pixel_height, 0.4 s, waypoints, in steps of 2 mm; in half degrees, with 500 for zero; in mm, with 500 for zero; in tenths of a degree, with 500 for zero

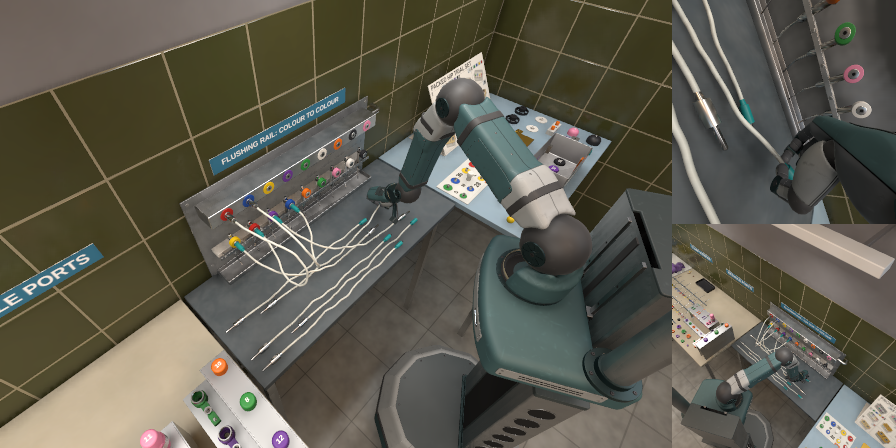R 168 947 921, 24 90 37, -83 -1 55, 0, tips 17 37 106, 19 54 108, 7 45 63. Base. Camera 983, 1 75 66, 100 -1 0

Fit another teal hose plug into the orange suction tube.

R363215022494467483500t502513493i503488493m500500500 B500500500
